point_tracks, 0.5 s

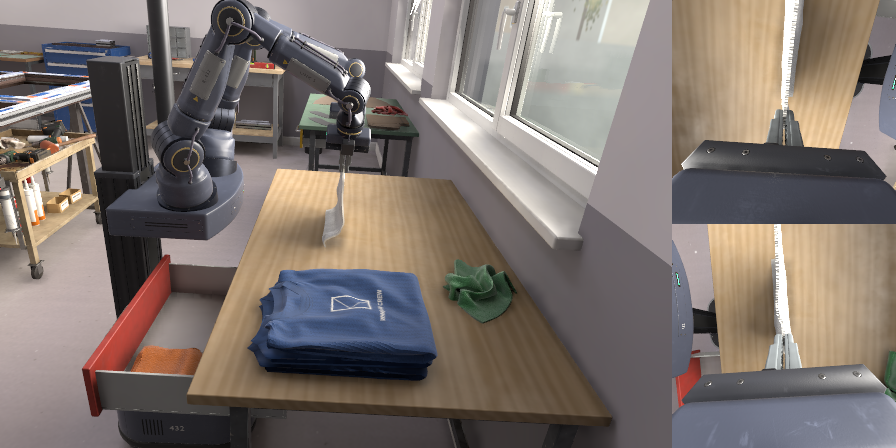R 22 -155 1259, -9 66 74, 99 9 4, 3. L 26 -262 1490, -11 95 28, -99 -10 -3, 3. Base. Camera 1421, 7 -91 -41
0: (348.2, 130.1, 1.170)
1: (338.9, 165.6, 1.259)
2: (347.2, 166.4, 1.260)
10: (347.3, 103.3, 1.456)
11: (339.5, 141.3, 1.490)
12: (346.6, 142.0, 1.490)
base: (0.000, 0.000, 0.000)

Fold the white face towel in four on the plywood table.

0: (366.9, 147.2, 1.188)
1: (355.2, 180.7, 1.276)
2: (362.9, 181.7, 1.278)
10: (362.9, 117.5, 1.475)
11: (353.8, 154.4, 1.508)
12: (359.9, 155.3, 1.509)
